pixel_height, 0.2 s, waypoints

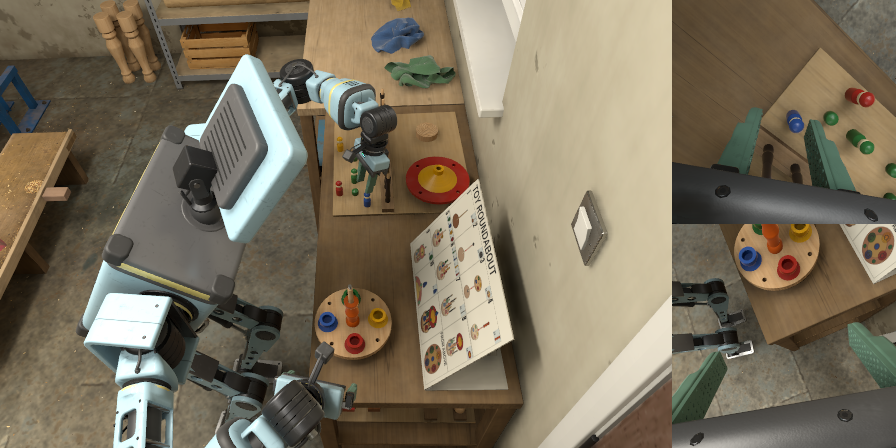R -87 935 362, 12 84 53, 97 1 -23, 110. L 14 1052 974, -18 98 -9, -44 0 90, 40. Base. Camera 1190, -5 78 62, 100 6 0

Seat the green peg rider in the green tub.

R320383256 L359170136501490500500 B500500500
